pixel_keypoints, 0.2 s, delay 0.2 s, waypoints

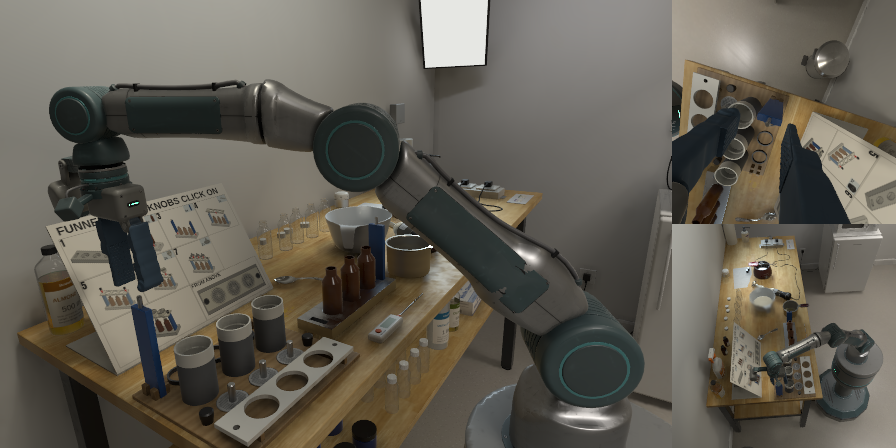R -329 82 692, 5 95 31, -84 -13 53, 54. Base. Camera 484, -4 -96 -29

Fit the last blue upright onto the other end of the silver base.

R272467498303584498275570499 B500501500
